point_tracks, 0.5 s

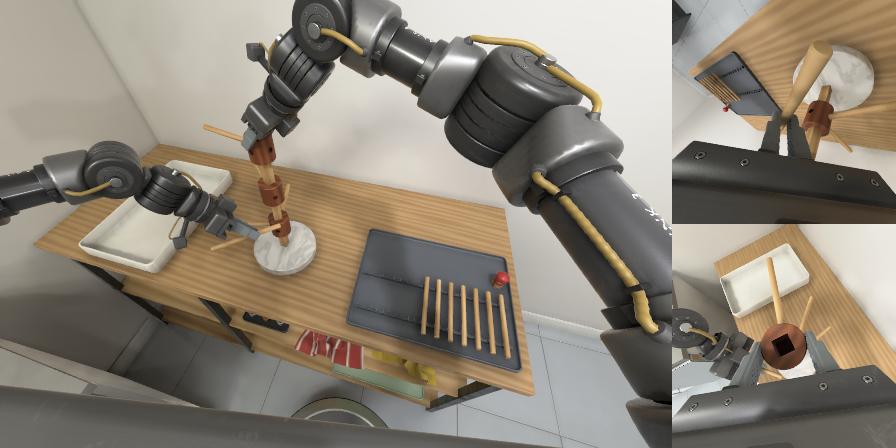R -163 -185 555, -55 23 80, 52 -66 55, 57. L -203 21 646, 61 41 67, -50 -46 73, 11. Base. Camera 727, 0 -64 -77
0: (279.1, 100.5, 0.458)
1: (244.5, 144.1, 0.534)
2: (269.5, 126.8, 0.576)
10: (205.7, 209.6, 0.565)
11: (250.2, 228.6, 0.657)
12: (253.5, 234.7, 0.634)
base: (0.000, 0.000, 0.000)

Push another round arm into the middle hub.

0: (279.2, 101.8, 0.461)
1: (246.8, 144.1, 0.539)
2: (268.4, 129.0, 0.576)
10: (173.7, 178.4, 0.560)
11: (225.4, 200.8, 0.646)
12: (226.7, 204.3, 0.631)
